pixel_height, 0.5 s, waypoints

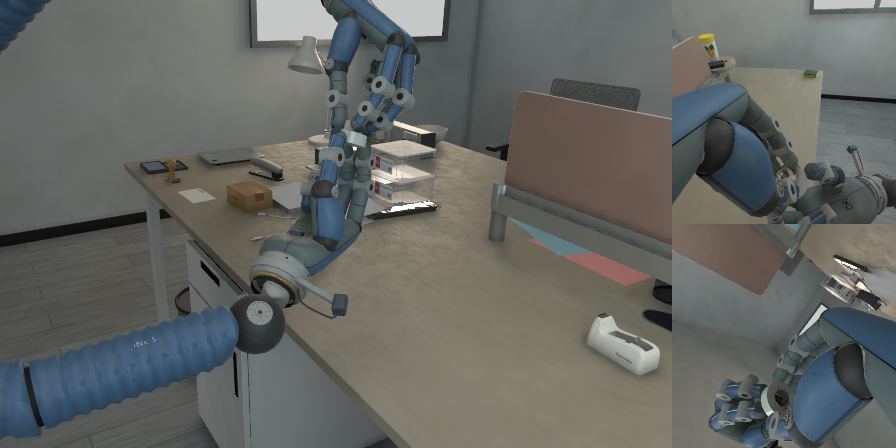R 21 241 928, 16 -91 38, 38 41 83, 44, tips 25 39 198, 43 110 200, 11 108 199, -19 69 90. L 33 193 944, -25 90 -36, -86 -3 52, 17, tips 27 -51 198, 41 -92 199, 10 -96 198, -19 -69 90. Camera 625, 1 37 93, 100 -2 0

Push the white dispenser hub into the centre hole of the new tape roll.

R345147385500500500485t503527493i498485497m500488496r500500500 L353117431500500500513t500503500i500490500m501491502r500504515
